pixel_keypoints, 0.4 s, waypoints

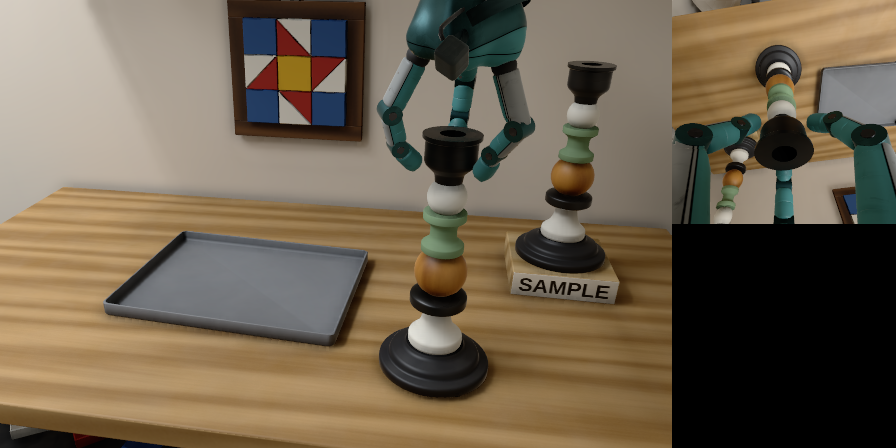R 106 -67 550, 0 81 59, -68 -43 59, 55, tips 0 -36 152, 31 18 152, -31 18 152. Base. Camera 1249, 1 -91 -40

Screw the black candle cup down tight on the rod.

R653185512656393546572375449t500499500i501500500m500500500
